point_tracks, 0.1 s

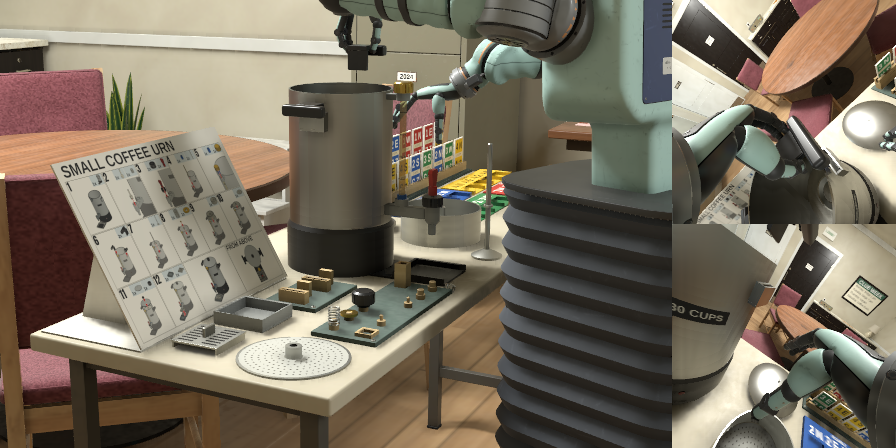R 158 -183 2069, -34 94 10, -86 -35 37, 81, tips 13 -10 103, 18 89 104, 3 90 105. L 45 -333 1977, 0 97 23, 88 11 -47, 35, tips 13 -14 104, 20 -61 105, 6 -62 105. Base. Camera 548, 0 -97 -24
0: (436.6, 71.9, 2.057)
1: (438.3, 138.2, 2.050)
2: (392.9, 121.9, 2.088)
3: (0.013, -0.010, 0.103)
4: (0.018, 0.089, 0.104)
5: (0.003, 0.090, 0.105)
10: (359.7, -19.7, 1.950)
11: (372.2, 46.3, 1.964)
12: (346.3, 45.4, 1.990)
13: (0.013, -0.014, 0.104)
14: (0.020, -0.061, 0.105)
15: (0.006, -0.062, 0.105)
base: (0.000, 0.000, 0.000)

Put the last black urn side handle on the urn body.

0: (436.7, 71.9, 2.056)
1: (438.5, 138.1, 2.050)
2: (393.0, 121.9, 2.087)
10: (369.1, -4.1, 1.977)
11: (377.9, 60.8, 1.996)
12: (359.3, 59.9, 2.015)
13: (0.014, -0.032, 0.101)
14: (0.019, -0.052, 0.103)
15: (0.005, -0.052, 0.102)
